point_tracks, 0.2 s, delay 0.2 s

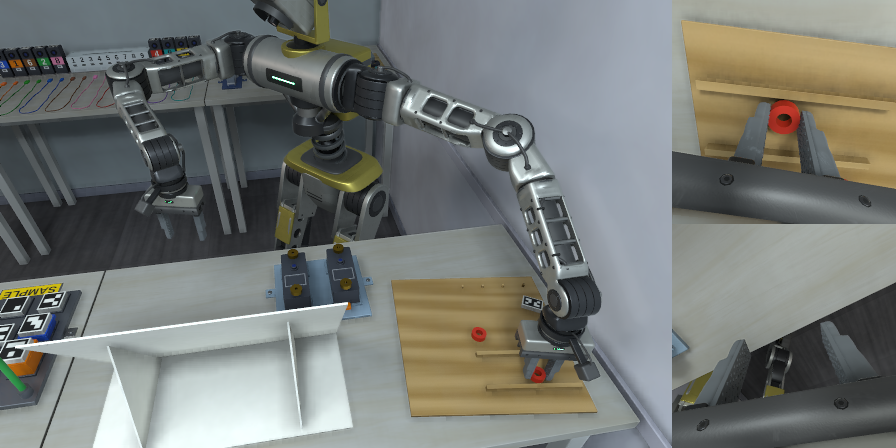R -343 21 999, 2 77 63, -99 -6 11, 68. L 380 278 822, 3 78 63, -99 -4 10, 27. Base. Camera 772, -2 -77 -63
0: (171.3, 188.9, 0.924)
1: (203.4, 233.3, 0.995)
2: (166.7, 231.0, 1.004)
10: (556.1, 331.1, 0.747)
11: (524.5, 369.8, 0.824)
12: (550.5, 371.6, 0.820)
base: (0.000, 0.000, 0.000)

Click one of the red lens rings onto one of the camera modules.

0: (171.5, 188.9, 0.924)
1: (203.5, 233.4, 0.995)
2: (166.8, 231.0, 1.004)
10: (537.4, 305.0, 0.733)
11: (510.1, 347.1, 0.810)
12: (529.4, 348.2, 0.808)
